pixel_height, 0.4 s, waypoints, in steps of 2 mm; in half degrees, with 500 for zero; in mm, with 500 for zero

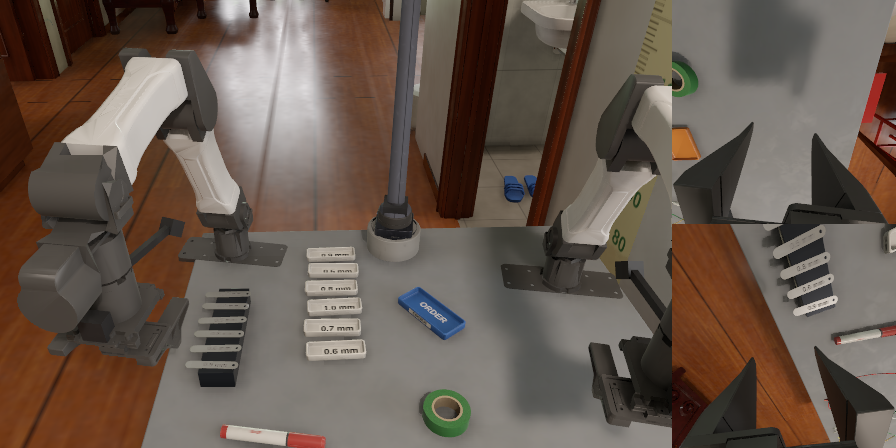R -243 516 507, 1 100 0, 99 -1 -15, 75. L 343 522 420, -2 100 3, 98 2 -18, 75. Camera 1431, 0 56 83, 100 0 0

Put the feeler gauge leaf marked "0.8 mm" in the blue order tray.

R152334456500510501476
